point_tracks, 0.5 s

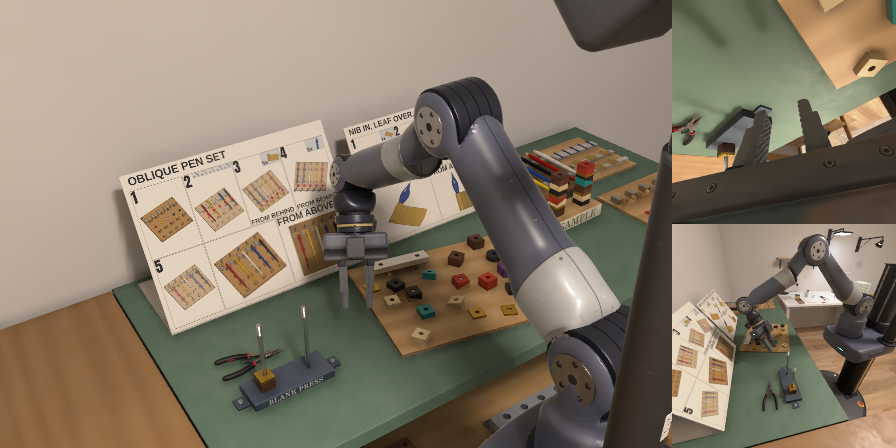R 38 136 1315, 3 100 -1, 100 -3 -4, 31. Base. Camera 876, -4 -85 -52
0: (354.3, 232.0, 1.316)
1: (341.9, 300.6, 1.316)
2: (371.1, 299.8, 1.314)
base: (0.000, 0.000, 0.000)

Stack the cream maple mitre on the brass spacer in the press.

0: (425.2, 219.6, 1.344)
1: (402.8, 283.6, 1.354)
2: (430.7, 287.9, 1.339)
